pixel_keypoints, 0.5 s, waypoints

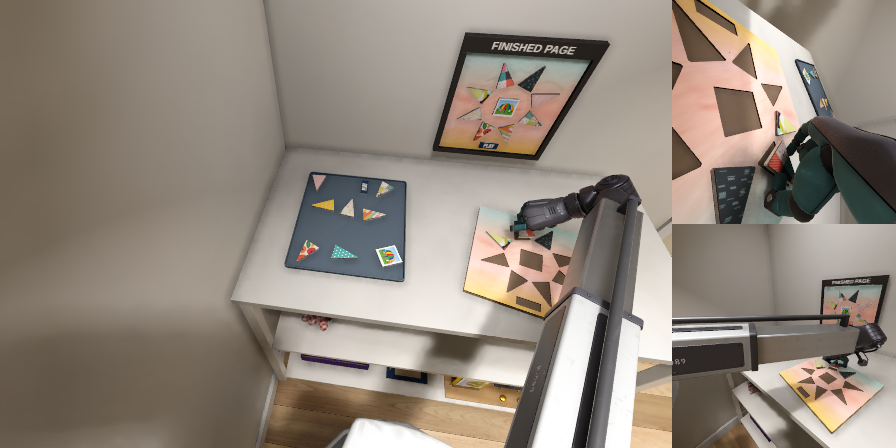R 529 16 939, -3 30 95, -99 10 -7, 10, tips 18 26 104, 18 70 105, 7 33 70, -8 29 64, -17 31 57. Base. Camera 770, 0 -62 -78

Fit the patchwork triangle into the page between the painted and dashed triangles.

R707486505685506504678508505t500504498i501495498m500500500r500500499l501500501 B500500500
